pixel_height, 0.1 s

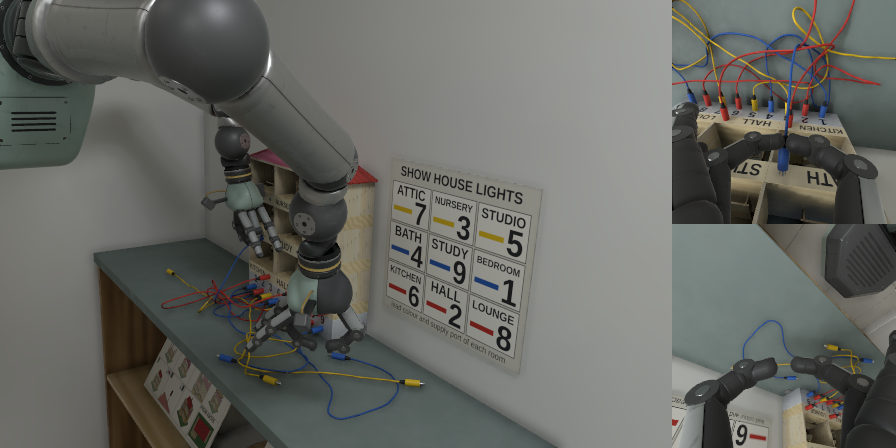R -6 411 835, 4 97 25, -98 0 17, 12, tips 0 -16 129, 23 102 129, 0 14 131, -23 103 129. L -177 394 1311, 17 98 -1, -55 11 83, 1, tips 0 11 129, 23 -91 138, 0 -7 131, -23 -90 139. Base. Camera 542, 1 25 97, 100 -4 0

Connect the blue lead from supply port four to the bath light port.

R320349131500500500499t500500500i500499501m500500500r500501500 L250244147500500500499t500498499i500500500m500504498r500499499 B500500500
